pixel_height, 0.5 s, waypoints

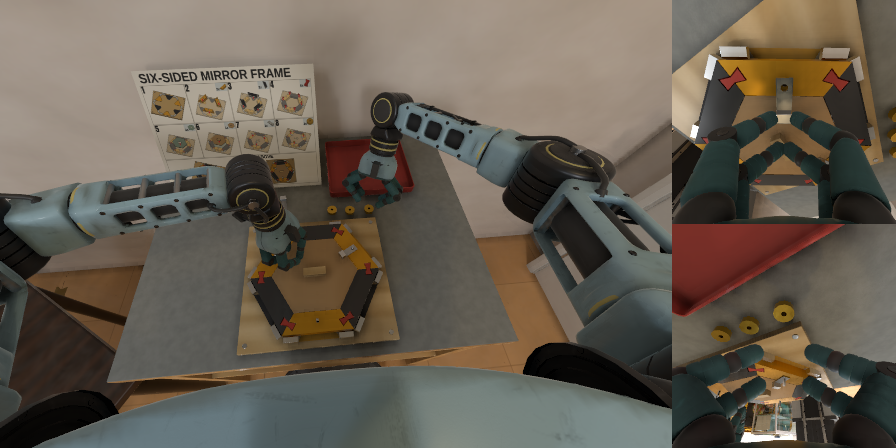R 81 524 385, -15 91 -39, 94 0 -35, 35, tips 19 -25 110, 19 26 110, -19 26 110, -19 -26 110. L -98 513 239, 13 99 -6, 42 0 91, 11, tips 19 13 131, 19 -14 131, -19 -6 128, -19 6 128. Base. Head -5 58. Camera 587, 0 85 53, 100 0 0

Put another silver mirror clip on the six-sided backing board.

R368203063500500500500t500500500i500500500m500500500r500500500 L290255069500500500489t500490496i500517493m500507496r500492496 B500500500
